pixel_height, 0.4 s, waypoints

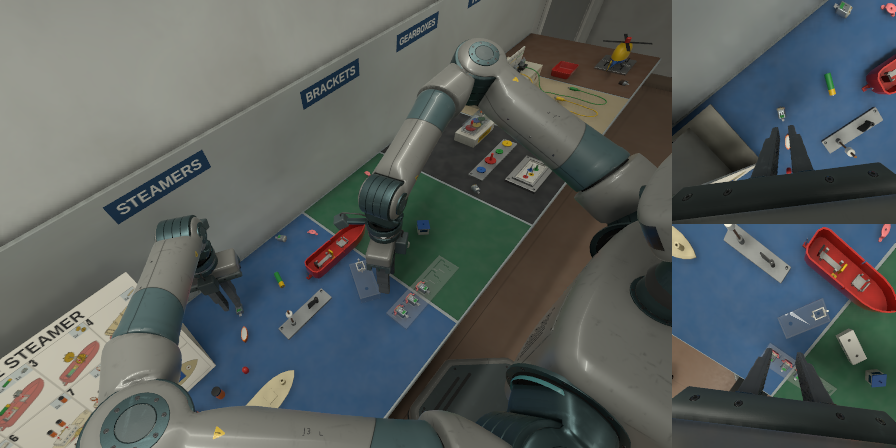R 46 682 403, 3 100 -5, 30 3 95, 44. L -329 701 372, 0 100 0, 95 0 30, 17. Base. Camera 786, -8 76 65, 99 11 0

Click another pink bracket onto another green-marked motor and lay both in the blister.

R345242107500417504500 L233307061500500500500 B500500500
